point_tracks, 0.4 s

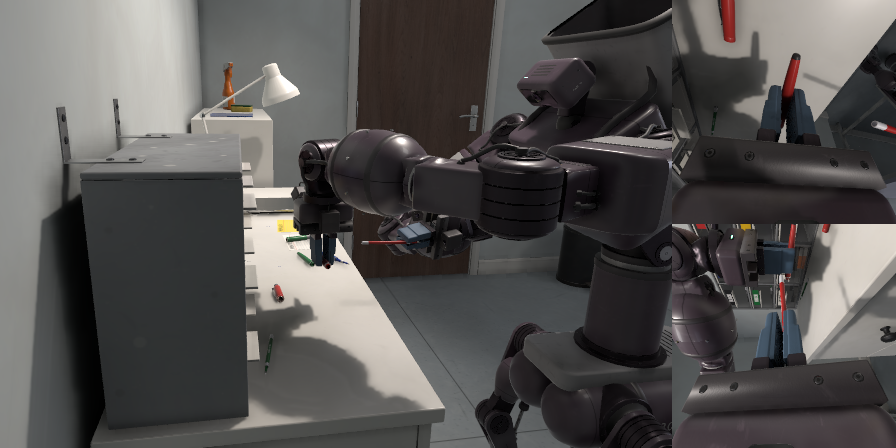R 135 27 962, -89 19 -41, -5 86 51, 5. L -25 58 910, -2 96 27, 95 -6 30, 10. Camera 392, 2 -96 -27
0: (456.6, 225.1, 1.011)
1: (407.1, 231.9, 0.956)
2: (405.5, 242.8, 0.969)
10: (322.4, 189.9, 0.877)
11: (329.4, 254.7, 0.914)
12: (313.2, 256.1, 0.905)

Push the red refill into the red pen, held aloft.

0: (456.4, 225.2, 1.011)
1: (406.7, 233.0, 0.957)
2: (405.5, 241.9, 0.967)
10: (318.6, 186.2, 0.882)
11: (320.5, 250.0, 0.923)
12: (314.5, 253.0, 0.906)
